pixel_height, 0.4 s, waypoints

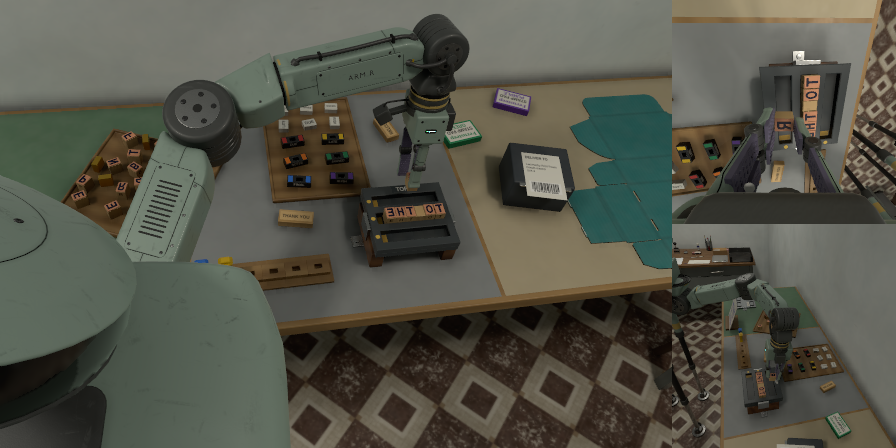R 190 734 677, 1 99 -13, 12 -13 -98, 23. Base. Camera 865, 6 80 60, 100 -7 0

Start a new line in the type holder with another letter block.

R433175123499495499496 B500500500
